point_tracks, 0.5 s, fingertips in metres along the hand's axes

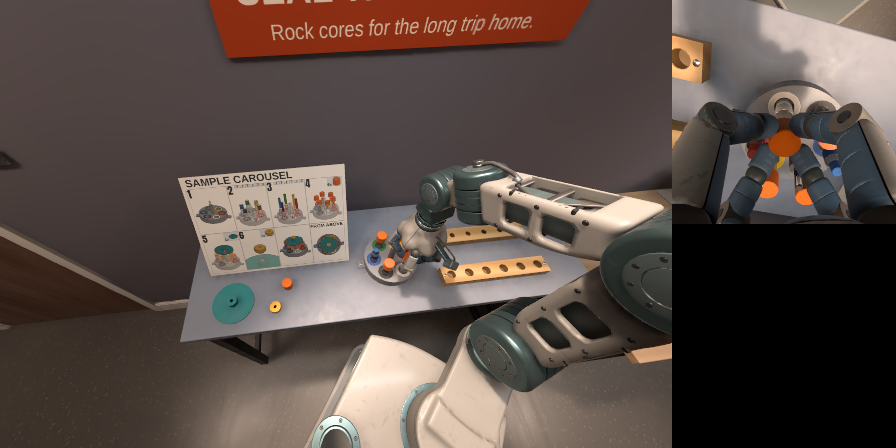R 198 86 667, 0 57 82, -91 -34 24, 23, tips 0 -20 156, 20 0 157, 0 22 157, -20 0 157. Base. Head 31 55. Camera 714, 0 -57 -82
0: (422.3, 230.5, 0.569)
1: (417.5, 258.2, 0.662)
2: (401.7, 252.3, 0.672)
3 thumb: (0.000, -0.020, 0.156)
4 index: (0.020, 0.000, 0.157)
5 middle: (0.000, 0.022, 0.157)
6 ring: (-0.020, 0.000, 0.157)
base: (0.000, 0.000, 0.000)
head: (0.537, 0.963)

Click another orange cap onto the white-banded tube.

0: (420.2, 235.0, 0.585)
1: (413.1, 260.4, 0.681)
2: (403.1, 256.6, 0.687)
3 thumb: (0.000, 0.001, 0.144)
4 index: (-0.015, 0.001, 0.133)
5 middle: (0.000, -0.013, 0.133)
6 ring: (0.014, 0.000, 0.134)
